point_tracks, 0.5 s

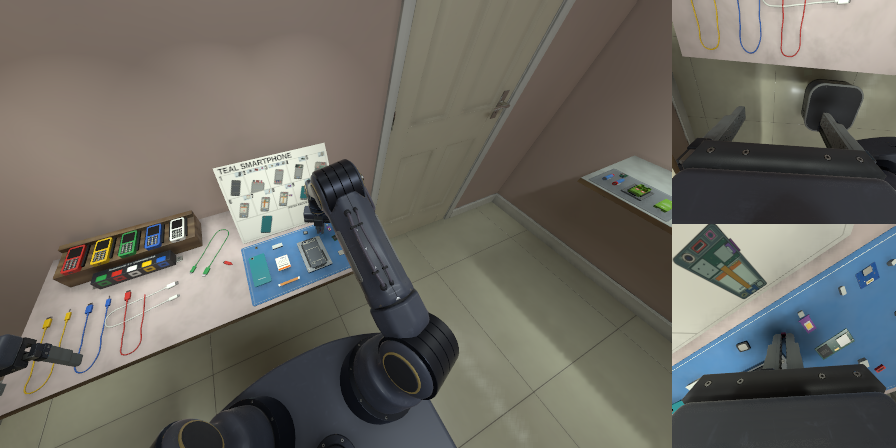R -64 26 921, 0 64 76, 100 2 -2, 6. L -571 286 426, 0 64 76, 92 -31 26, 110. Base. Head -24 50. Camera 736, 0 -64 -77
0: (317.7, 209.0, 0.830)
1: (316.2, 229.2, 0.922)
2: (322.6, 229.3, 0.921)
10: (-48.1, 363.0, 0.334)
11: (76.0, 357.6, 0.443)
12: (-10.5, 390.7, 0.409)
base: (0.000, 0.000, 0.000)
head: (-0.415, 0.870)

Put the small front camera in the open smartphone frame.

0: (313.1, 207.5, 0.804)
1: (313.7, 229.7, 0.892)
2: (320.3, 228.8, 0.893)
10: (-47.8, 362.9, 0.334)
11: (76.2, 357.6, 0.443)
12: (-10.3, 390.6, 0.409)
